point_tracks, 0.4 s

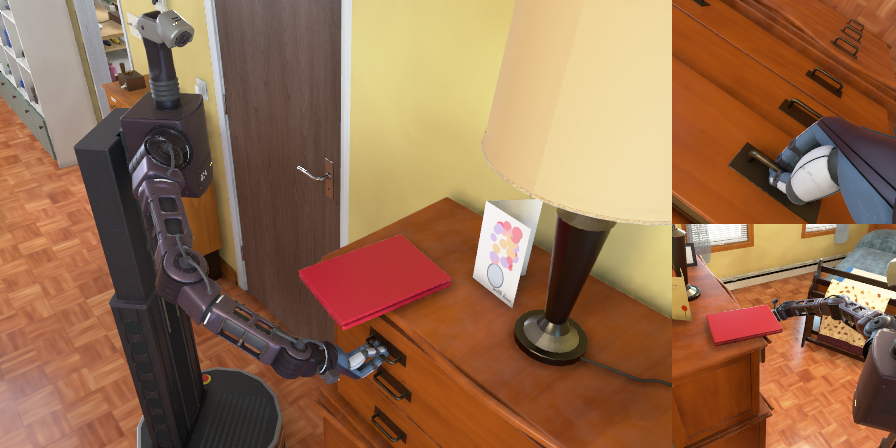R 94 261 1160, 88 -40 24, 17 76 62, 0, tips 14 36 103, 18 43 105, 6 39 103, -11 39 102, -22 44 92. Camera 1998, 0 -83 -56
0: (329.2, 377.9, 1.130)
1: (380.5, 347.5, 1.153)
2: (381.7, 353.6, 1.166)
3: (0.014, 0.036, 0.103)
4: (0.018, 0.043, 0.105)
5: (0.006, 0.039, 0.103)
6: (-0.011, 0.039, 0.102)
7: (-0.022, 0.044, 0.092)

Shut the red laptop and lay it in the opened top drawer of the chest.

0: (284.8, 399.6, 1.078)
1: (342.2, 372.9, 1.101)
2: (343.2, 379.3, 1.113)
3: (0.018, 0.066, 0.083)
4: (0.017, 0.025, 0.095)
5: (0.004, 0.034, 0.100)
7: (-0.022, 0.040, 0.091)
